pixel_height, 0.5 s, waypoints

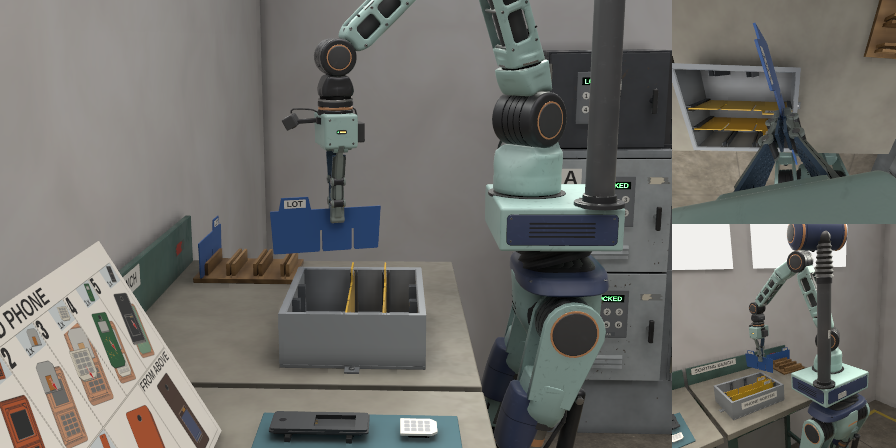R -3 308 1574, 0 100 1, -23 -1 97, 2. Base. Camera 514, 0 21 98, 100 1 0

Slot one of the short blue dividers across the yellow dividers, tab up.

R365228191500534500498 B500500500
